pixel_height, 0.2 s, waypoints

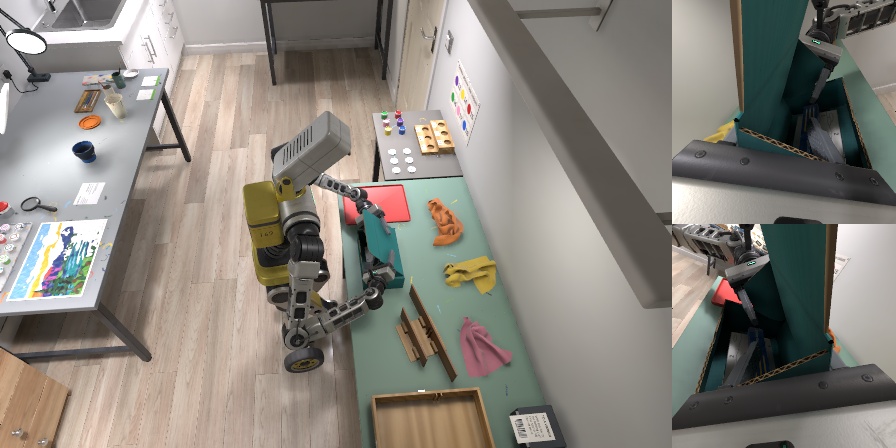R 169 1334 878, 26 18 95, 77 -63 -9, 66. L 162 1332 967, 39 17 -90, -74 64 -20, 66. Base. Camera 1458, -1 79 61, 100 1 0

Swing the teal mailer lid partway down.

R383255123499500499490 L379236125501500500515 B500500500
